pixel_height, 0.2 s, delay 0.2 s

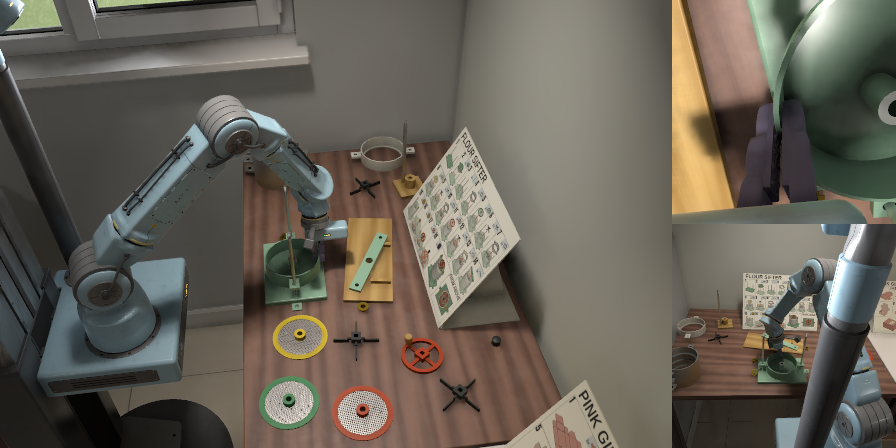R -84 1104 1115, 3 97 -26, -99 0 -11, 3. Camera 1153, -2 67 75, 100 4 0

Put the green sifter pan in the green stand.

R317257046500500500497
